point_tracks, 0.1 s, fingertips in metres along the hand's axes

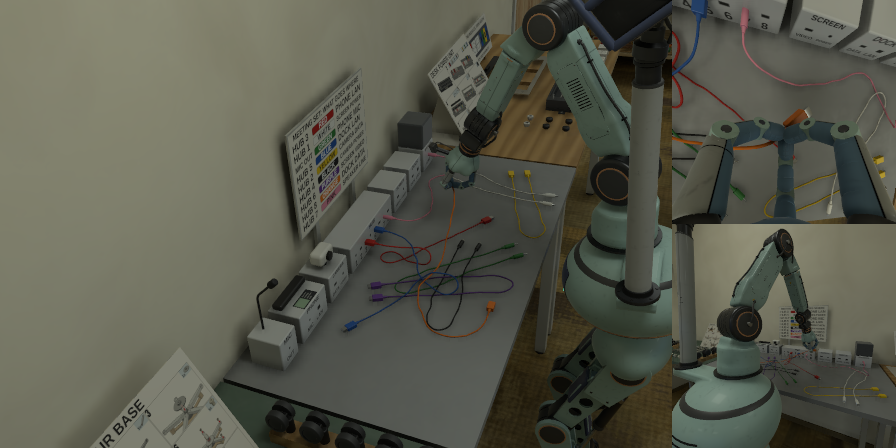R 327 -110 1990, -21 60 77, 71 -45 55, 0, tips 0 -7 133, 6 4 129, -8 7 133. Base. Camera 1977, -9 -83 -55
0: (463.7, 156.4, 1.898)
1: (446.6, 186.2, 1.984)
2: (451.0, 183.2, 1.995)
3 thumb: (0.000, -0.007, 0.133)
4 index: (0.006, 0.004, 0.129)
5 middle: (-0.008, 0.007, 0.133)
base: (0.000, 0.000, 0.000)

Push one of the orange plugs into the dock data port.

0: (460.8, 150.0, 1.957)
1: (442.7, 178.7, 2.042)
2: (446.4, 175.8, 2.054)
3 thumb: (0.000, 0.003, 0.125)
4 index: (-0.001, -0.001, 0.123)
5 middle: (0.005, -0.003, 0.122)
